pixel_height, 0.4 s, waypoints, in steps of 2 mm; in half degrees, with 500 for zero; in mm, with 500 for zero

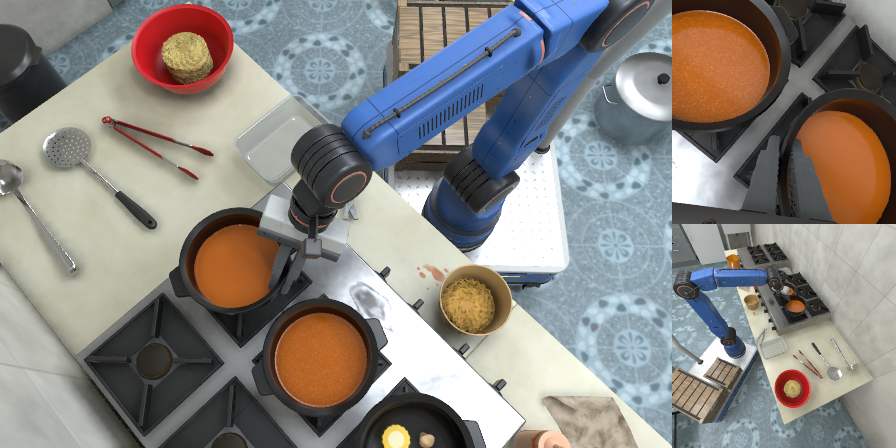R -95 904 229, -32 87 -37, -93 -23 27, 11. Camera 1832, 0 94 35, 100 0 0

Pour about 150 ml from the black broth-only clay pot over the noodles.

R279280467501500504489
